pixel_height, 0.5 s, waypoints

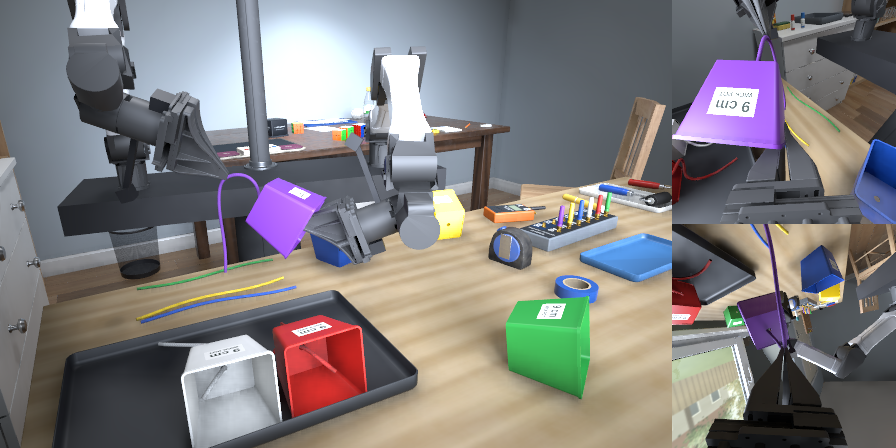R -180 155 672, 92 38 11, 2 -32 95, 1. L -64 239 685, -94 34 1, 2 1 100, 1. Camera 364, -1 34 94, 100 3 0

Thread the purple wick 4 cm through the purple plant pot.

R225176204497498499499 L300220125500500500499
